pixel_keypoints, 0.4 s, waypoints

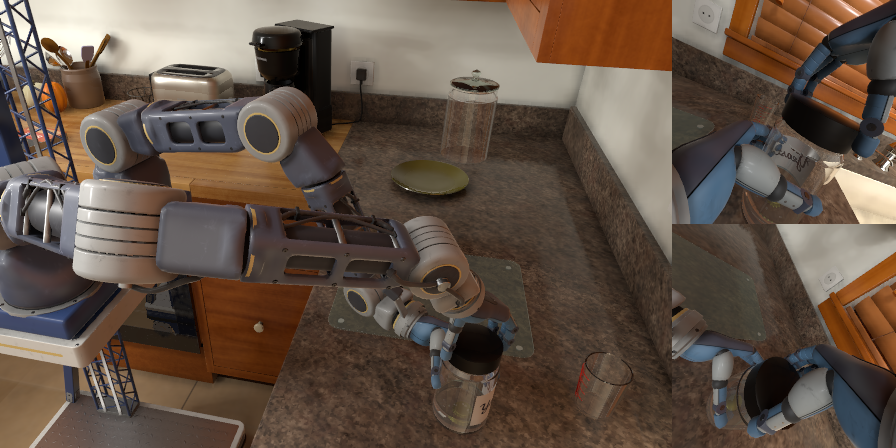R 195 171 732, -1 86 51, 90 -21 37, 74, tips 12 -5 105, 18 80 106, 3 83 106, -10 77 103. L 197 231 769, 17 72 -67, -98 8 -15, 76, tips 13 7 104, 17 -81 106, 3 -81 105, -11 -81 102. Camera 674, 2 -85 -52

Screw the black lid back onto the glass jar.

R649575503606670532662681472t501537500i499479500m501484499r501494500 L604628500604732501654722498t501460501i500523501m500514499r500507501
